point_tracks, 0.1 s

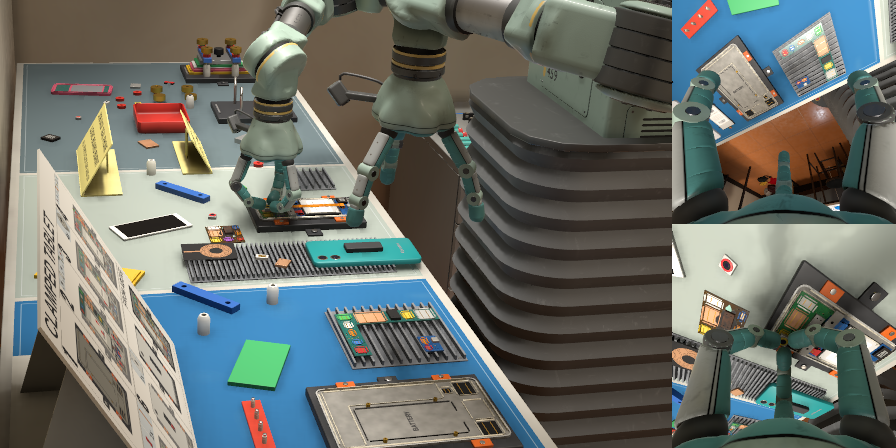R -105 -25 1752, -6 92 39, 97 -4 25, 10, tips 0 -13 133, 12 7 132, -11 7 132. L 81 -29 1295, -6 92 39, -22 -39 89, 142, tips 0 82 147, 71 -41 147, -71 -41 147. Base. Camera 696, 6 -92 -39
0: (271.0, 134.5, 1.705)
1: (258.5, 207.7, 1.748)
2: (277.6, 206.9, 1.756)
3: (0.000, -0.013, 0.133)
4: (0.012, 0.007, 0.132)
5: (-0.011, 0.007, 0.132)
10: (414.2, 98.3, 1.248)
11: (386.9, 173.4, 1.368)
12: (426.3, 225.8, 1.223)
13: (0.000, 0.082, 0.147)
14: (0.071, -0.041, 0.147)
15: (-0.071, -0.041, 0.147)
base: (0.000, 0.000, 0.000)

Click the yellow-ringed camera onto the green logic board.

0: (270.7, 135.8, 1.705)
1: (261.4, 208.9, 1.749)
2: (274.0, 208.4, 1.754)
3: (0.000, -0.008, 0.129)
4: (0.003, 0.002, 0.126)
5: (-0.002, 0.002, 0.126)
10: (414.3, 98.3, 1.248)
11: (386.9, 173.3, 1.368)
12: (426.3, 225.8, 1.223)
